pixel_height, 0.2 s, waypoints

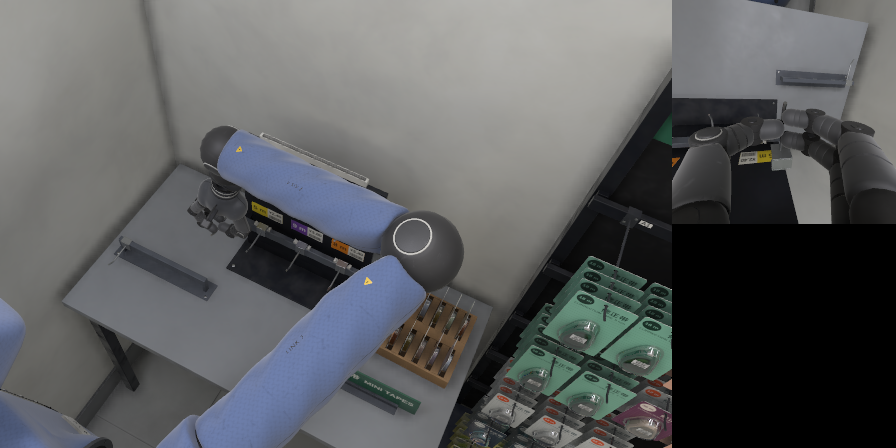R -175 1226 820, -16 98 12, -88 -20 43, 0, tips 0 -11 159, 15 7 160, -15 7 160. Base. Camera 1533, 6 82 56, 100 -8 0

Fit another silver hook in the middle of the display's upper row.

R235220339499500500500t500510493i500492495m500492496 B500500500
